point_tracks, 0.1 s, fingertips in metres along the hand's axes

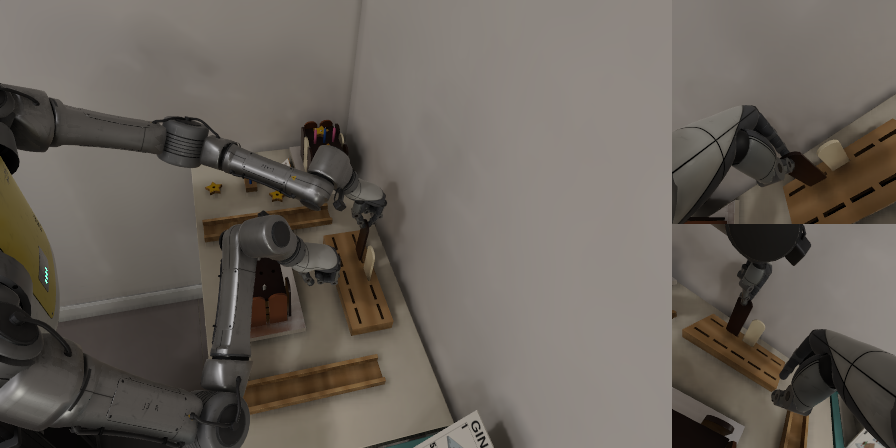R -39 125 1088, -5 64 77, 97 -15 19, 9, tips 16 33 134, 16 69 136, 7 47 80, -11 43 71. L 78 -2 1239, -7 65 76, -96 14 -22, 0, tips 17 -43 133, 18 -58 134, 7 -49 68, -11 -47 60. Base. Camera 1105, 8 -65 -75
0: (318.8, 246.3, 0.997)
1: (311.5, 279.1, 1.086)
2: (324.0, 276.9, 1.091)
3 thumb: (0.016, 0.033, 0.134)
4 index: (0.016, 0.069, 0.136)
5 middle: (0.007, 0.047, 0.080)
6 ring: (-0.011, 0.043, 0.071)
10: (371.1, 189.6, 1.149)
11: (361.4, 222.7, 1.237)
12: (368.7, 221.6, 1.242)
13 thumb: (0.017, -0.043, 0.133)
14 index: (0.018, -0.058, 0.134)
15 middle: (0.007, -0.049, 0.068)
16 ring: (-0.011, -0.047, 0.060)
base: (0.000, 0.000, 0.000)

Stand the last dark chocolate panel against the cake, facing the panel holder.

0: (343.3, 253.3, 0.986)
1: (333.5, 286.1, 1.074)
2: (345.8, 284.0, 1.080)
10: (358.6, 186.4, 1.125)
11: (349.4, 220.4, 1.214)
12: (356.9, 219.3, 1.218)
13 thumb: (0.020, -0.070, 0.119)
14 index: (0.023, -0.031, 0.119)
15 middle: (0.007, -0.048, 0.068)
16 ring: (-0.011, -0.046, 0.060)
